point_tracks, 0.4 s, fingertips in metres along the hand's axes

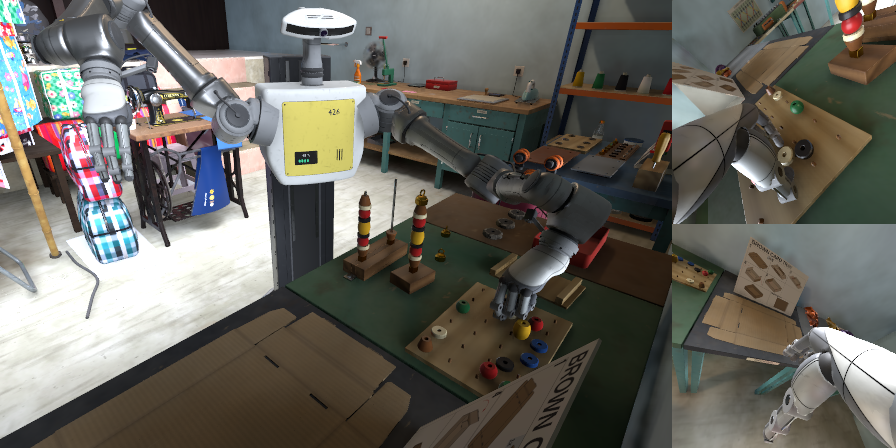R -386 -111 722, -1 89 45, 34 42 -84, 104, tips 9 -10 133, 25 112 135, 7 113 135, -11 113 131. L 341 176 765, -2 90 44, 85 -22 48, 21, tips 15 -25 122, 17 -76 123, 7 -47 80, -11 -43 71. Base. Camera 1305, 1 -90 -44
0: (109.4, 94.9, 0.668)
1: (128.6, 153.4, 0.774)
2: (121.6, 173.3, 0.670)
3 thumb: (0.009, -0.010, 0.133)
4 index: (0.025, 0.112, 0.135)
5 middle: (0.007, 0.113, 0.135)
6 ring: (-0.011, 0.113, 0.131)
10: (523.8, 260.7, 0.712)
11: (516.2, 309.9, 0.775)
12: (503.0, 316.8, 0.755)
13 thumb: (0.015, -0.025, 0.122)
14 index: (0.017, -0.076, 0.123)
15 middle: (0.007, -0.047, 0.080)
16 ring: (-0.011, -0.043, 0.071)
base: (0.000, 0.000, 0.000)

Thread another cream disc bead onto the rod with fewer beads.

0: (109.2, 95.0, 0.668)
1: (128.5, 153.5, 0.774)
2: (121.5, 173.5, 0.670)
10: (523.4, 262.5, 0.714)
11: (514.6, 312.0, 0.775)
12: (503.9, 317.6, 0.759)
13 thumb: (0.017, -0.031, 0.122)
14 index: (0.018, -0.072, 0.124)
16 ring: (-0.011, -0.044, 0.072)
